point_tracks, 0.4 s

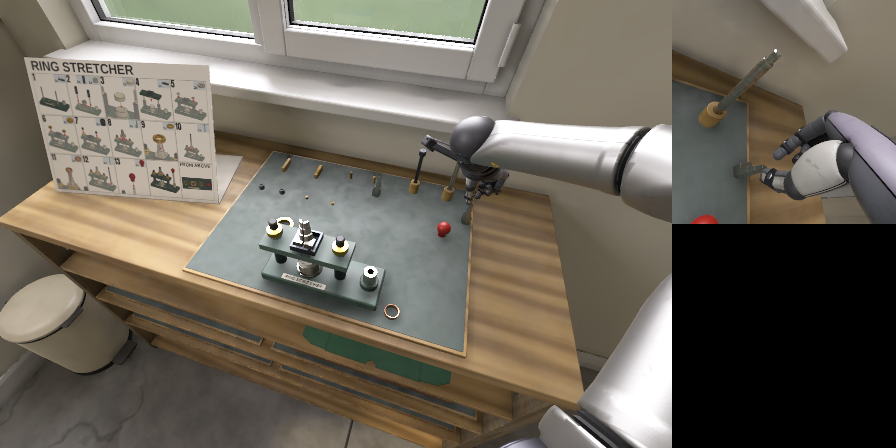R 284 -55 642, 0 66 75, 85 -40 35, 6, tips 12 26 105, 13 53 105, 5 37 62, -8 34 55. Base. Head -12 49. Camera 1337, 0 -66 -75
0: (495.8, 146.6, 0.552)
1: (469.1, 198.3, 0.638)
2: (477.8, 193.8, 0.647)
3: (0.012, 0.026, 0.105)
4: (0.013, 0.053, 0.105)
5: (0.005, 0.037, 0.062)
6: (-0.008, 0.034, 0.055)
base: (0.000, 0.000, 0.000)
head: (-0.211, 0.847)

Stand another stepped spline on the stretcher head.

0: (492.8, 155.2, 0.566)
1: (467.0, 204.7, 0.651)
2: (475.6, 200.3, 0.660)
5: (0.005, 0.036, 0.062)
